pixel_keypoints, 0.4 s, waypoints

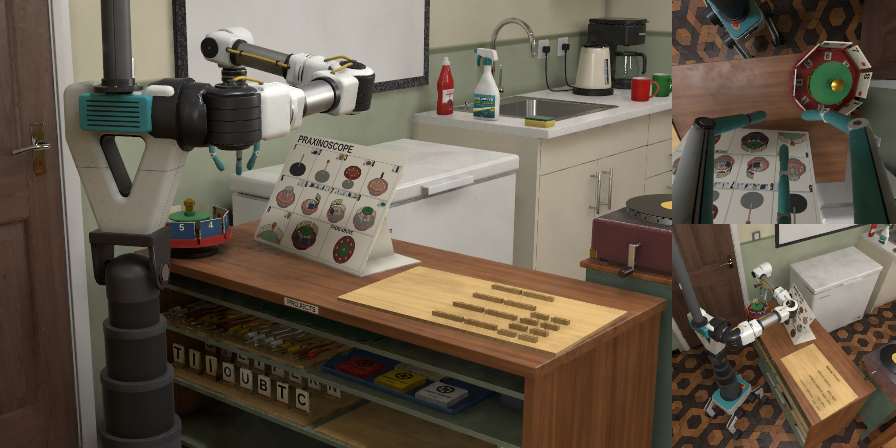R -237 -136 2564, 0 97 25, -22 -24 94, 62, tips 0 -37 200, 32 19 200, -33 19 200. Base. Camera 1543, 0 -97 -25

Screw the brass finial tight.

R423335491432415490417405490t500500500i500500500m500500500 B500500500
